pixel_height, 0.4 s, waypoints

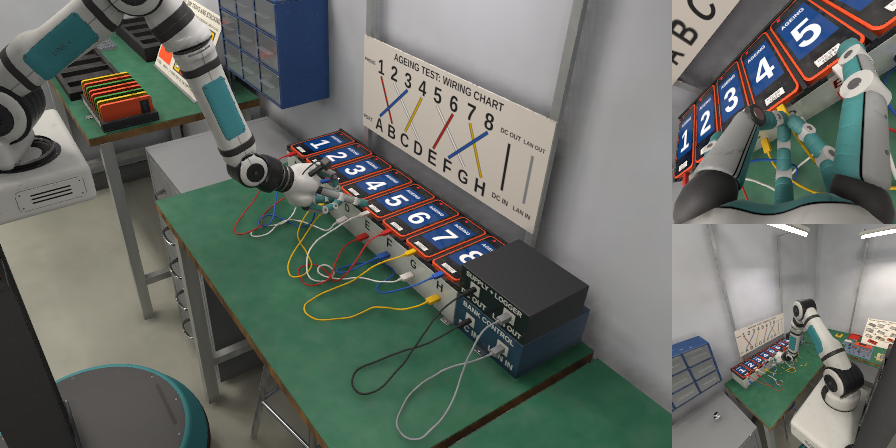R -4 753 1214, 74 53 41, -47 85 -25, 2, tips 0 -5 143, 89 -29 145, 8 8 146, -7 9 146, -89 -29 145. Base. Camera 861, -1 57 82, 100 1 0

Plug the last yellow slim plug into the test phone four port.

R339193111506500489498t500498501i507498497m496498498r502496498l493497496 B500500500
